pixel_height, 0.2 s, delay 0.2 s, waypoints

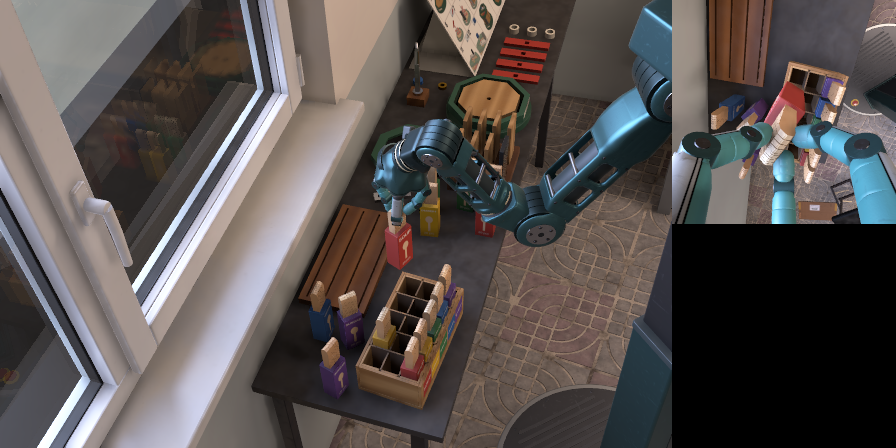R 13 1188 1123, -7 99 7, 75 10 -65, 17, tips 0 -20 153, 14 8 150, -13 8 151. Base. Camera 1527, -7 73 68, 100 9 0

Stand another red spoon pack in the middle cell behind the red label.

R393256337499488500485t500516492i496491497m507489494 B500500500
